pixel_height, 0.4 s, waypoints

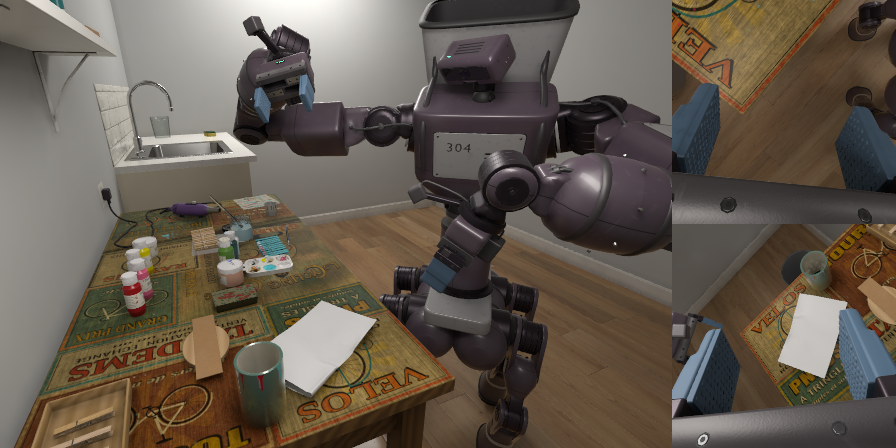R -92 24 657, 1 59 -81, -96 22 15, 72. L 175 279 522, -35 91 24, 57 0 82, 84. Camera 450, -1 35 94, 100 2 0

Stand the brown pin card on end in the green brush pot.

R283140370526522452500 L525253203500500500500
